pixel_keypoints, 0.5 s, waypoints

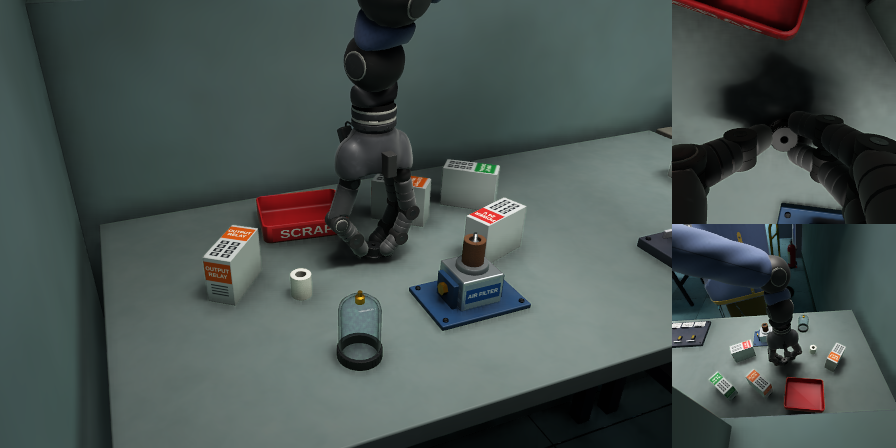R 54 25 884, 2 87 49, 89 -23 38, 12, tips 0 -21 176, 15 13 178, -15 14 178. Camera 482, -1 -88 -48

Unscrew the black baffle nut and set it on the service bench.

R536421505530533508541529502t500512495i500489495m500487495
